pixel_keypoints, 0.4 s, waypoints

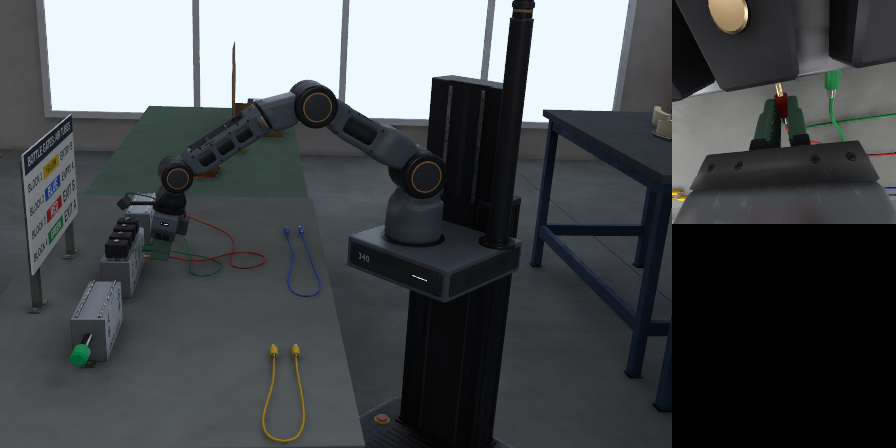R -394 65 1787, -24 93 29, -8 -32 94, 13. Base. Camera 699, 4 -95 -32

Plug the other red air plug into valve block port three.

R327466501317543504318539497 B500500500
